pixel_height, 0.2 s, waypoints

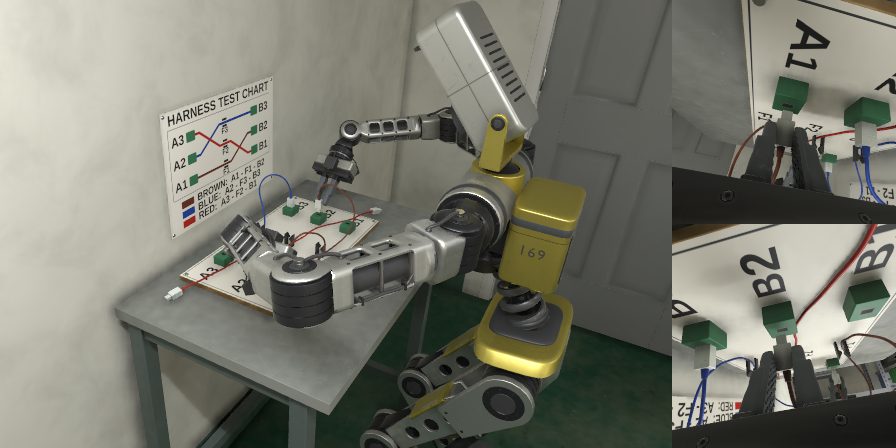R -3 671 1353, -35 70 -62, 88 1 -48, 17. L -75 671 1023, 34 70 62, -88 2 47, 17. Base. Camera 746, 3 48 88, 100 -6 0

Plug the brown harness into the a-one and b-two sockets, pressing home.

R320200072500500500483 L284265072500500500483 B500500500
